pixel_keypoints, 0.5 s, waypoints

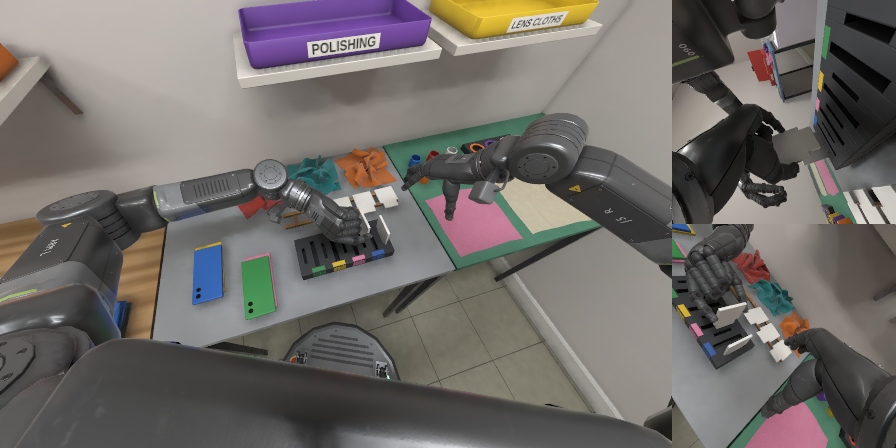R 205 -55 505, 1 53 85, -66 -63 40, 96, tips 15 -12 123, 21 106 124, 4 106 125, -13 107 122, -28 104 102. L 59 1 526, 86 1 51, -31 -78 54, 34, tips 14 -13 124, 14 -80 125, 6 -45 63, -10 -43 56, -22 -42 51. Base. Head 8 54. Camera 555, -1 -53 -85

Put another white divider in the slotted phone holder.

R611401500 L480507532522496515527516533t501477496i502522496m500500500r500500500l500500500 B500500500 E500500
